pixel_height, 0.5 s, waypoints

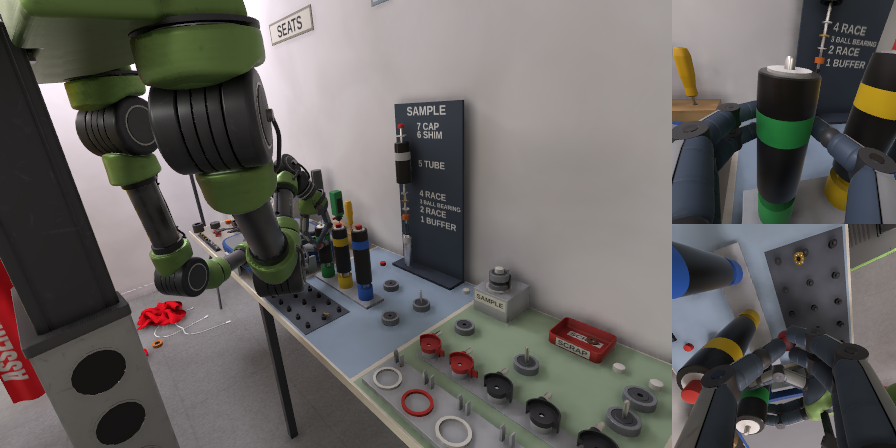R -104 413 1010, 0 100 -1, -91 0 -42, 1, tips 0 -7 144, 12 10 147, -12 11 147. L -103 473 1155, 93 1 37, 37 0 -93, 41, tips 0 30 145, 12 -29 146, -12 -29 146. Base. Camera 624, -4 34 94, 99 12 0

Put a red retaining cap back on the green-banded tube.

R317205274501502499499t500513493i500488495m500488494 L322238150500500500485t500460481i500532488m500532488 B500500500
